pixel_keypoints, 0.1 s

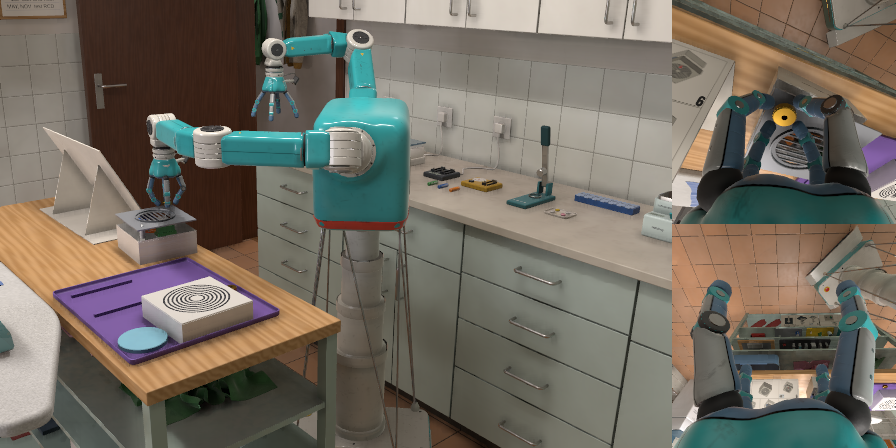R -205 -369 2403, -1 95 32, -9 32 -94, 126, tips 0 -73 123, 72 0 123, 0 72 123, -72 0 123. L -480 -65 2028, -1 95 32, 96 -8 27, 32, tips 0 23 123, 23 0 123, 0 -23 123, -23 0 123. Base. Camera 710, 1 -95 -32

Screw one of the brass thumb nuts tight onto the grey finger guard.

R438281500i500500500r500500500 L329403500340461504323466494t500501500i500500500m500500500r500500500 B500500500
